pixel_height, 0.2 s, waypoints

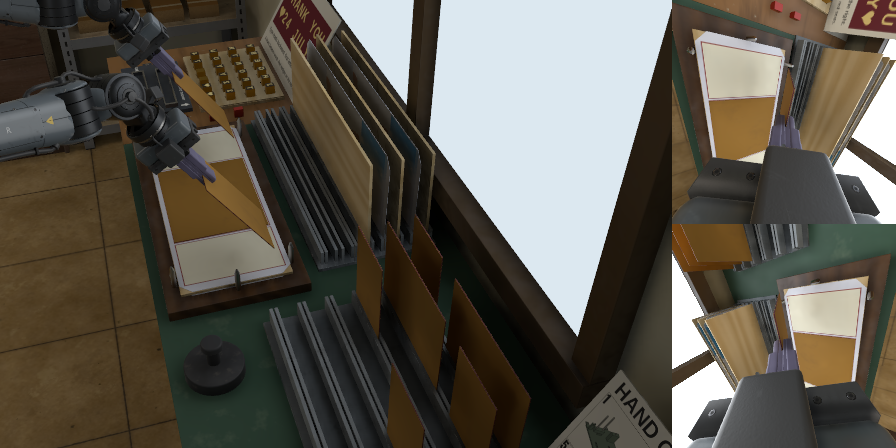R -217 785 1081, 55 82 16, -78 57 -24, 1. L -324 784 1431, 55 82 17, 78 -57 24, 1. Base. Camera 1021, 0 64 77, 100 0 0

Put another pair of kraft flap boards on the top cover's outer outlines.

R205175236500500500499 L174072237500500500499 B499508500
